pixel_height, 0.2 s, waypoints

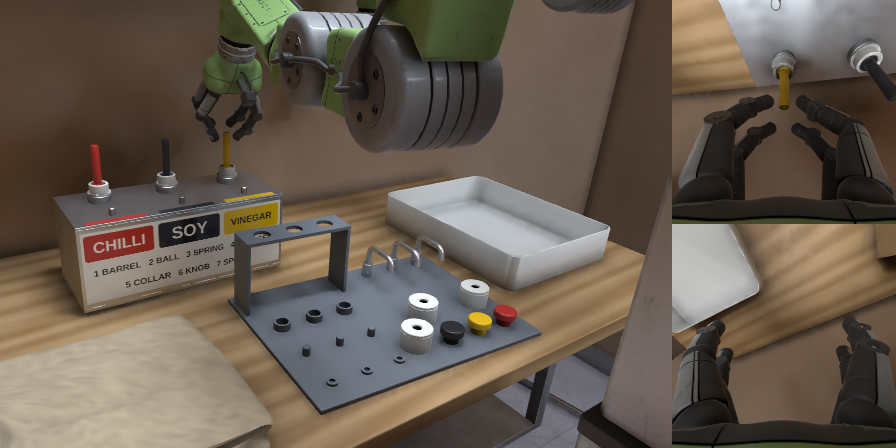R 74 244 1233, 0 100 0, -98 0 -22, 126, tips 18 -74 147, 18 74 147, -18 74 147, -18 -74 147. L -179 261 1021, -20 90 39, -89 -1 -45, 24, tips 19 20 146, 18 -19 146, -18 -17 146, -18 17 146. Base. Camera 501, 3 39 92, 100 -6 0

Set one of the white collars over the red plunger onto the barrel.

R363102257 L223122248500500500499t500500500i500499500m500497500r500503500 B500500500
